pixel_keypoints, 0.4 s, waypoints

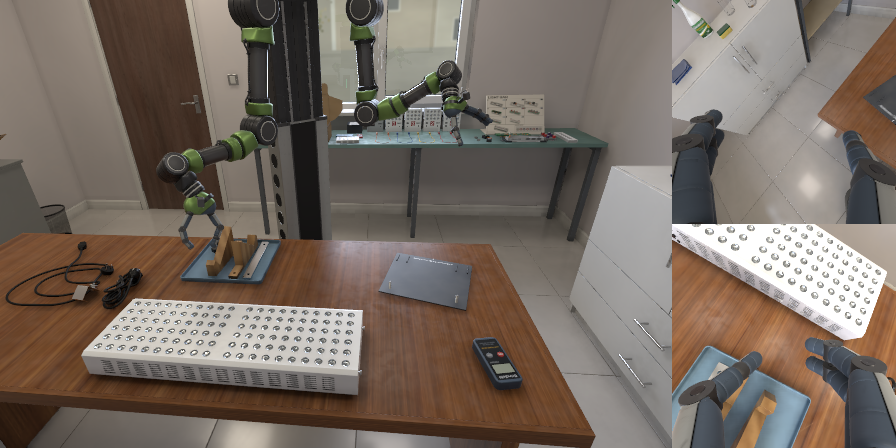R -399 57 1081, 7 100 -6, -88 4 -47, 47, tips 0 -33 145, 12 31 147, -12 31 147. L 501 -337 1322, 61 79 -2, -77 58 -26, 126, tips 0 75 145, 12 -74 147, -12 -74 147. Base. Camera 704, -3 -89 -45

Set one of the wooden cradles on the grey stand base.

R364468499379526501353528498t500500500i500500500m500500500 L616322499622376500649345500 B565584395
